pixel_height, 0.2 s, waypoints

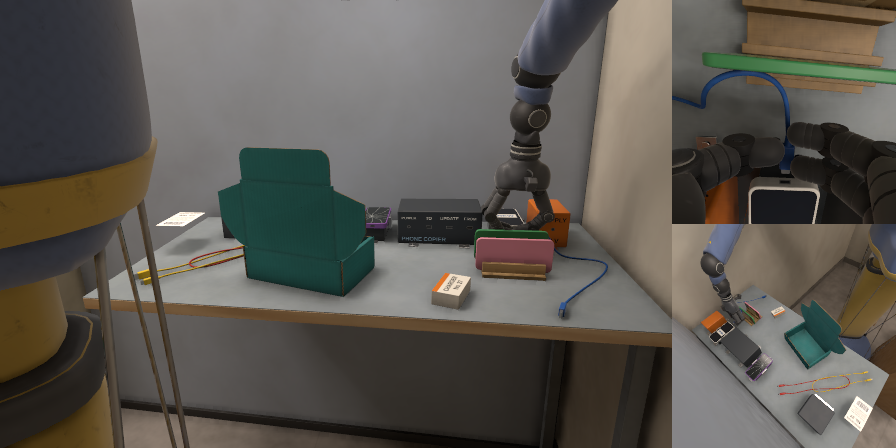R 388 354 957, -1 100 9, -98 -3 20, 3, tips 0 -11 158, 15 12 161, -15 17 160. Base. Camera 400, -1 31 95, 100 5 0

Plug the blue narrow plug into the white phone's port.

R514232047500500500497t500515490i500486492m500487494 B500500500
